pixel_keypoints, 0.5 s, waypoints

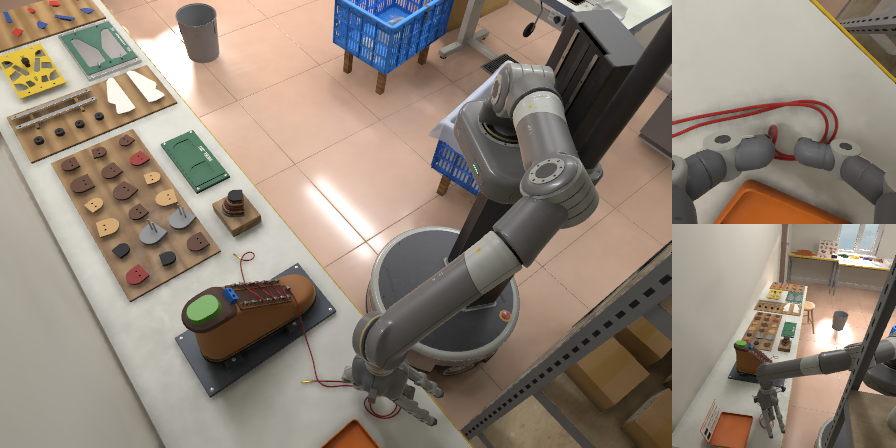R 94 369 1075, 5 60 80, 95 22 -22, 14, tips 0 -19 158, 30 125 157, 0 18 160, -30 122 159. Base. Camera 1128, 5 -57 -82

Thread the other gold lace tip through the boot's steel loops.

R525705490516728494530746485t500501500i500500500m500500500r500503497
